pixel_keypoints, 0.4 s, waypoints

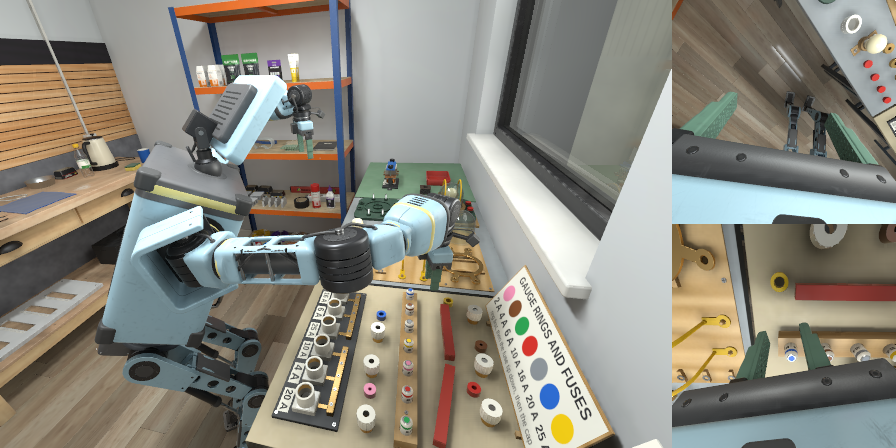R 257 150 811, 5 88 47, 1 47 -88, 38. L -120 -284 1197, 6 88 47, 37 42 -83, 110. Base. Camera 1461, -6 -88 -47

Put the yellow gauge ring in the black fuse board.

R618538509607583507617604508 L466344500 B500500500
